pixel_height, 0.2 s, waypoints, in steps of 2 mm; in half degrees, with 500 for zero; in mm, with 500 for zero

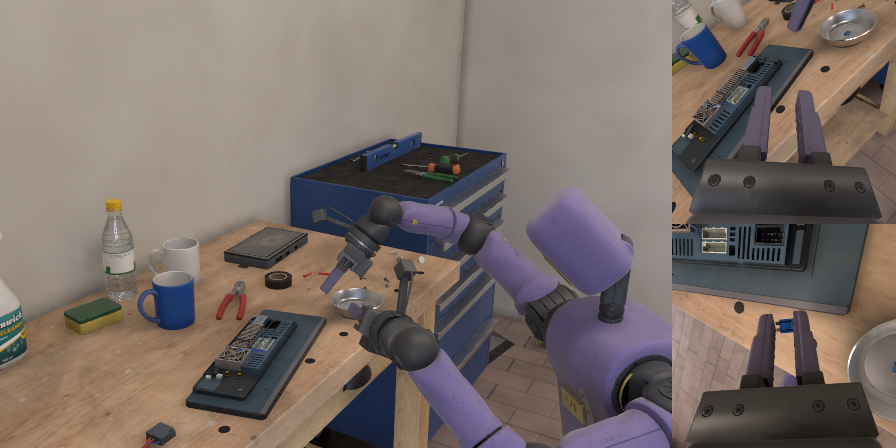R -12 539 1215, -61 76 -22, 2 29 96, 14. L 46 500 1022, -38 13 92, 85 45 28, 19. Camera 1518, 0 32 95, 100 -1 0

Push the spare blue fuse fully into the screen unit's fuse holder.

R332287495492485508498 L361312509
